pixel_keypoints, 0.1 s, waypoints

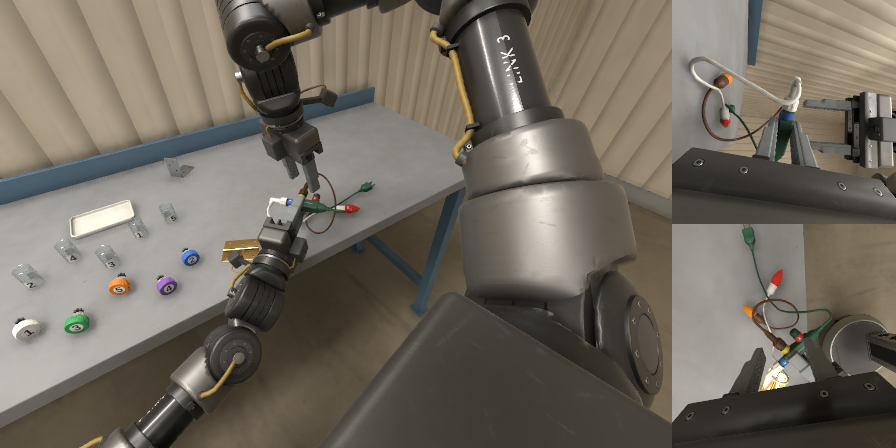R -64 -89 593, 15 64 76, 69 48 -55, 54. L -73 -35 608, 28 -79 55, -6 -58 -81, 18. Camera 486, 0 -74 -67

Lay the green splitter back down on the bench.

R452356485465420495474455481 L441549499462467511464477487
